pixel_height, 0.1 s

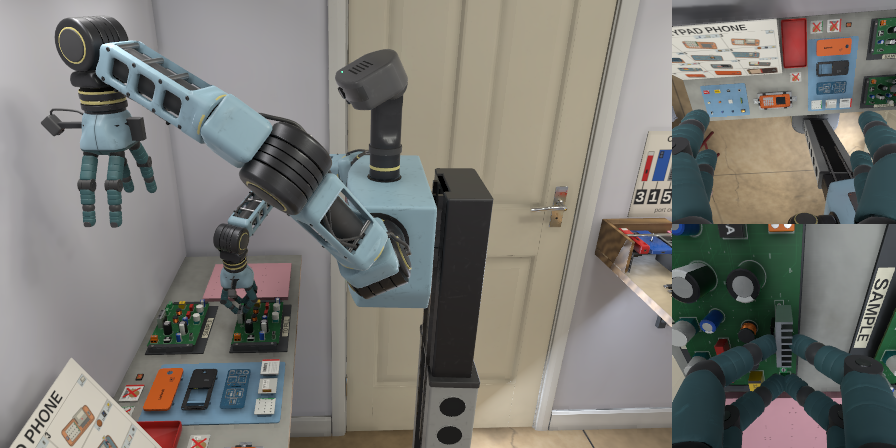R -257 761 1180, 0 98 20, -100 0 -3, 7, tips 19 -11 131, 19 12 131, -19 6 130, -19 -6 130. L -318 279 717, 0 100 0, 5 0 100, 112, tips 19 66 131, 19 -66 131, -19 -66 131, -19 66 131. Base. Camera 813, 0 41 91, 100 0 0

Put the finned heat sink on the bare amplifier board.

R240304051500499501493t500509496i500486494m500488494r500512494 L121199534500500500500 B500500500
